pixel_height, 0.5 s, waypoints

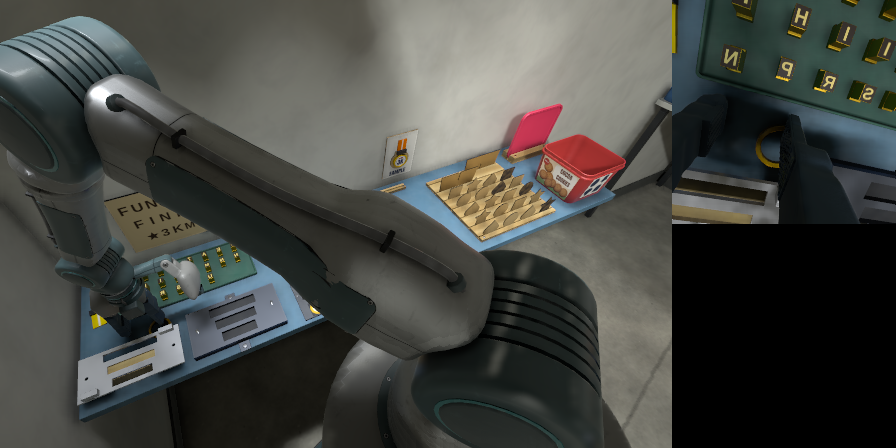R -394 716 389, 2 99 12, 91 -7 42, 53. Base. Camera 733, 0 73 68, 100 0 0

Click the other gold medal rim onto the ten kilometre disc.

R156314014501501500500 B501500500
